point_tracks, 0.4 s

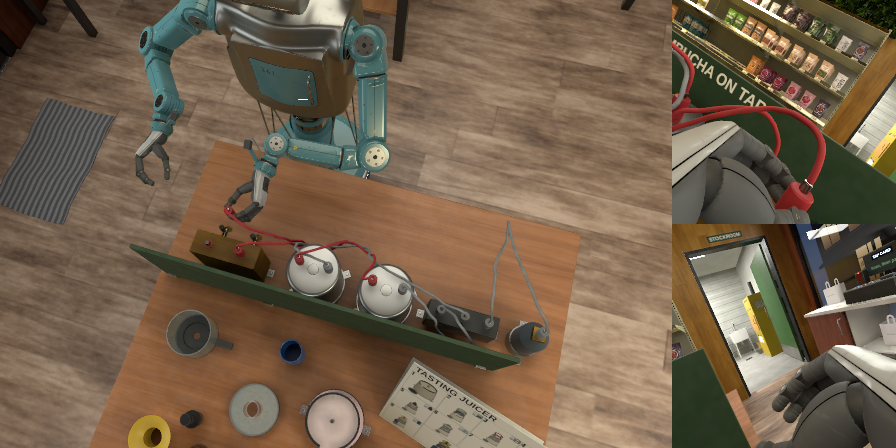R -522 -134 1572, 34 93 8, -91 35 -23, 31, tips 15 24 124, 21 70 125, 4 70 126. L -292 -37 1488, -84 52 13, -45 -82 35, 17, tips 15 -31 124, 20 -63 125, 4 -63 125. Base. Camera 2409, -5 -32 -94
0: (142.2, 138.6, 1.562)
1: (166.0, 174.4, 1.577)
2: (149.0, 180.2, 1.566)
3: (0.015, 0.024, 0.124)
4: (0.021, 0.070, 0.125)
5: (0.004, 0.070, 0.126)
10: (265.8, 186.8, 1.473)
11: (227.7, 204.3, 1.495)
12: (232.8, 215.1, 1.482)
13: (0.015, -0.031, 0.124)
14: (0.020, -0.063, 0.125)
15: (0.004, -0.063, 0.125)
base: (0.000, 0.000, 0.000)

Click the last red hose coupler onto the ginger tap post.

0: (142.1, 138.6, 1.561)
1: (165.8, 174.3, 1.577)
2: (148.8, 180.2, 1.565)
3: (0.016, 0.024, 0.124)
4: (0.021, 0.071, 0.125)
5: (0.004, 0.071, 0.125)
10: (260.9, 200.3, 1.464)
11: (223.8, 219.8, 1.485)
12: (226.8, 226.5, 1.477)
13: (0.021, -0.077, 0.097)
14: (0.020, -0.031, 0.108)
15: (0.005, -0.042, 0.115)
